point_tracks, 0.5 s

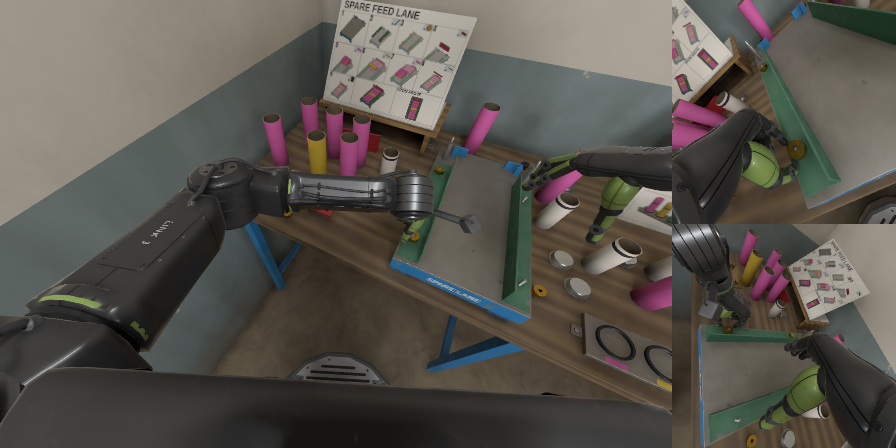R 365 -25 402, 0 58 82, -38 -75 54, 96, tips 15 -12 123, 21 106 124, 4 106 125, -13 107 122, -28 104 102. L 175 19 605, -4 64 77, -46 67 -58, 18, tips 14 -24 124, 15 -70 126, 6 -43 74, -10 -40 66, -21 -39 59. Base. Head 3 55. Camera 611, 0 -57 -82
0: (631.5, 145.9, 0.304)
1: (593.1, 235.3, 0.371)
2: (531.0, 183.5, 0.433)
3: (0.015, -0.012, 0.123)
4: (0.021, 0.106, 0.124)
5: (0.004, 0.106, 0.125)
6: (-0.013, 0.107, 0.122)
7: (-0.028, 0.104, 0.102)
10: (422.0, 194.8, 0.513)
11: (404.5, 236.0, 0.594)
12: (409.0, 225.4, 0.616)
13: (0.014, -0.024, 0.124)
14: (0.015, -0.070, 0.126)
15: (0.006, -0.043, 0.074)
16: (-0.010, -0.040, 0.066)
17: (-0.021, -0.039, 0.059)
base: (0.000, 0.000, 0.000)
head: (0.051, 0.958)

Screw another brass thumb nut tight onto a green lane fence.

0: (634.5, 146.9, 0.303)
1: (595.1, 236.3, 0.370)
2: (532.7, 184.1, 0.432)
10: (431.1, 193.1, 0.499)
11: (411.8, 235.4, 0.580)
12: (416.1, 224.8, 0.602)
13: (0.015, -0.024, 0.124)
14: (0.015, -0.069, 0.126)
15: (0.006, -0.043, 0.073)
17: (-0.021, -0.039, 0.058)
